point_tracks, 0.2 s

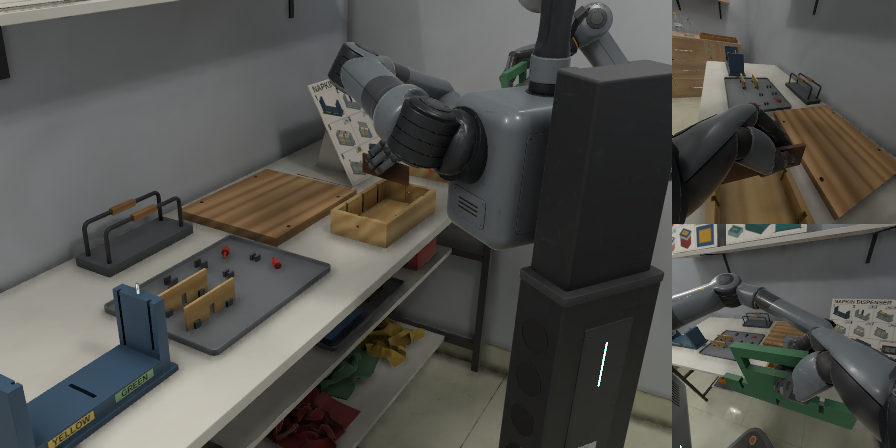R 385 -286 1510, -36 91 -20, -85 -22 48, 6, tips 17 34 124, 24 57 125, 6 57 125, -13 55 121. L 92 -153 1704, -56 44 70, 64 -31 70, 0, tips 17 -39 124, 24 -55 124, 6 -54 125, -13 -55 121. Base. Camera 708, 1 -91 -41
0: (532.1, 40.9, 1.535)
1: (521.2, 90.0, 1.504)
2: (509.4, 88.3, 1.516)
3: (0.017, 0.034, 0.124)
4: (0.024, 0.057, 0.125)
5: (0.006, 0.057, 0.125)
6: (-0.013, 0.055, 0.121)
10: (404.3, 133.2, 1.619)
11: (375.5, 158.5, 1.711)
12: (370.6, 160.6, 1.697)
13: (0.017, -0.039, 0.124)
14: (0.024, -0.055, 0.124)
15: (0.006, -0.054, 0.125)
16: (-0.013, -0.055, 0.121)
base: (0.000, 0.000, 0.000)

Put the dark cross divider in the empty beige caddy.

0: (532.1, 41.0, 1.535)
1: (519.8, 89.8, 1.506)
2: (510.7, 88.6, 1.515)
3: (0.020, 0.062, 0.113)
4: (0.023, 0.039, 0.118)
5: (0.006, 0.051, 0.122)
6: (-0.013, 0.051, 0.119)
10: (405.5, 134.7, 1.623)
11: (374.4, 160.8, 1.708)
12: (370.1, 163.1, 1.693)
13: (0.020, -0.066, 0.112)
14: (0.023, -0.037, 0.116)
15: (0.006, -0.044, 0.120)
16: (-0.013, -0.052, 0.120)
